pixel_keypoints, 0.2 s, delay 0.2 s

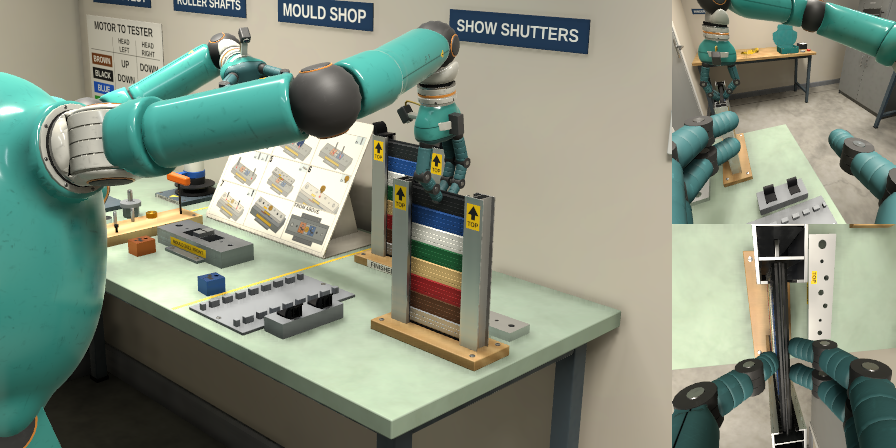R 168 -53 1520, 9 92 38, 72 -33 61, 6, tips 0 -12 145, 12 11 146, -12 11 146. L -129 -233 1705, 39 46 -80, -92 17 -35, 70, tips 0 44 146, 12 -43 147, -12 -43 147. Base. Camera 652, 0 -96 -29

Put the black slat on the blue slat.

R566316481569432481581417489t500492499i500509500m500509500 L406271500401308499452298500t500501500i500499500m500499500 B500500500
